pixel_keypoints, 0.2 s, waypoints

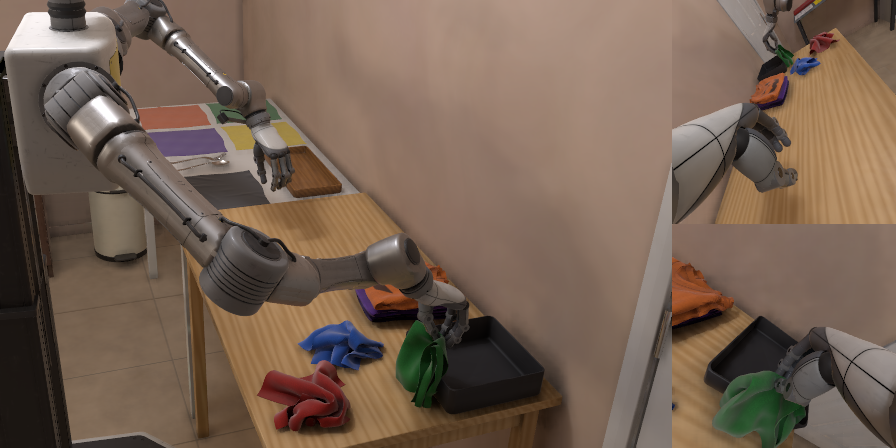R 201 217 1505, 1 89 46, 94 -17 30, 0, tips 18 45 132, 25 61 135, 7 62 135, -11 57 132. L -173 -110 2026, -3 90 44, -69 -34 64, 35, tips 14 -25 134, 25 -76 136, 6 -76 135, -11 -77 131. Base. Camera 1747, 4 -90 -44

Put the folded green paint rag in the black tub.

R611591507602672506615667507t501515494i498490496m499495497r500500500 L433371500428432499439440501t500500500i500500500m500500500r500499500
